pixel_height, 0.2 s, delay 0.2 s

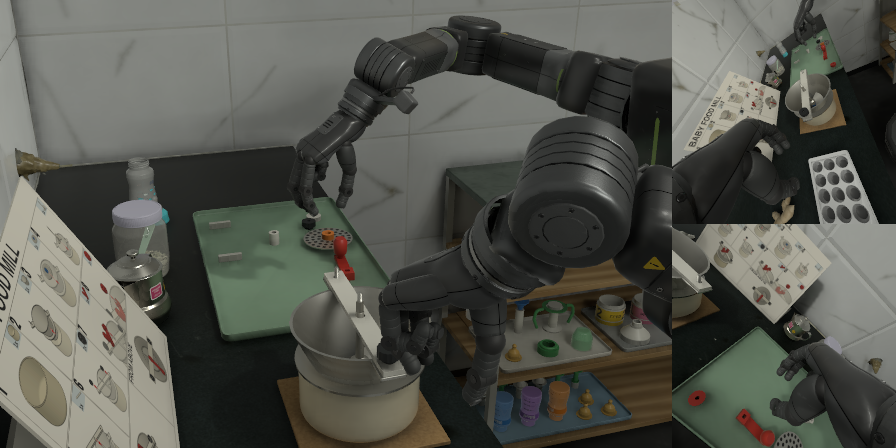R -19 445 1072, 0 100 0, -91 0 -41, 34, tips 14 22 124, 24 71 126, 6 72 126, -10 40 66, -21 39 59. L 86 365 516, 0 100 1, 65 1 -76, 44, tips 15 -18 124, 24 -77 125, 7 -76 126, -10 -40 66, -22 -39 60. Base. Camera 589, 0 41 91, 100 1 0

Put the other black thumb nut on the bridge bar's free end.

R314185125501511500499t500500500i500500500r500501500l500500500 L444369225500500500499t500500500i500501500m500500500r500500500l500500500 B500500500
